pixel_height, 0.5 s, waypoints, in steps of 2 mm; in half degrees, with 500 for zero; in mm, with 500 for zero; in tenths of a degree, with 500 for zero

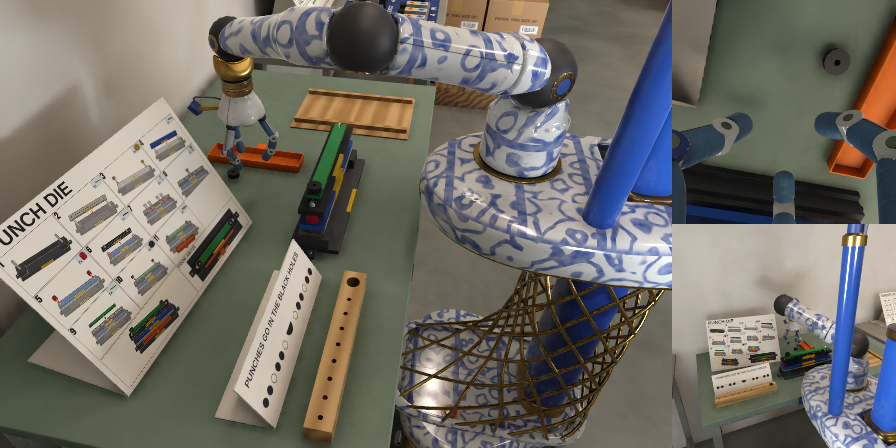R -186 612 911, 2 100 1, 47 -2 88, 54, tips 0 -35 146, 30 17 147, -31 18 147. Base. Camera 1530, 0 66 75, 100 0 0

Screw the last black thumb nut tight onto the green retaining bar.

R231159435499468502501t500500500i500500500m500500500 B500500500
